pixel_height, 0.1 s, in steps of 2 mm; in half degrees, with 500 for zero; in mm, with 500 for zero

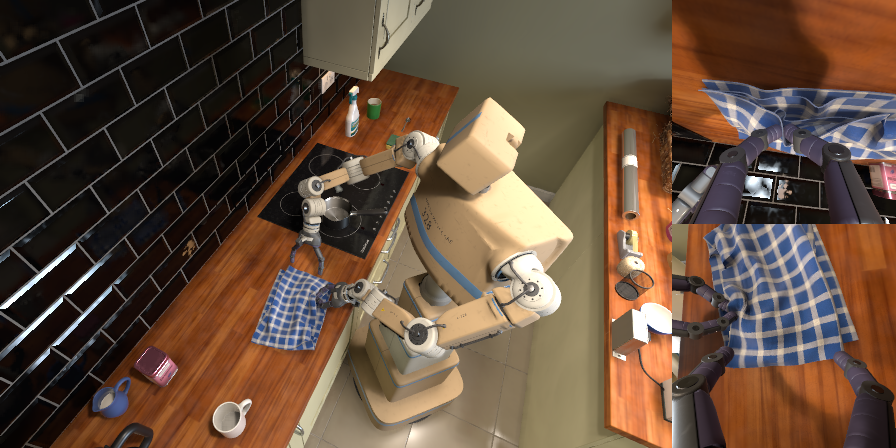R -81 1176 776, -12 88 -47, -85 15 50, 110, tips 0 -63 146, 0 63 147. L -30 1218 665, -66 70 29, -25 16 -95, 0, tips 0 7 147, 0 -8 148. Camera 2165, 2 77 64, 100 -3 0

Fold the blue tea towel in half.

R305264495500500500499t500500500i500501500 L318297473500500500500t500488495i500517492
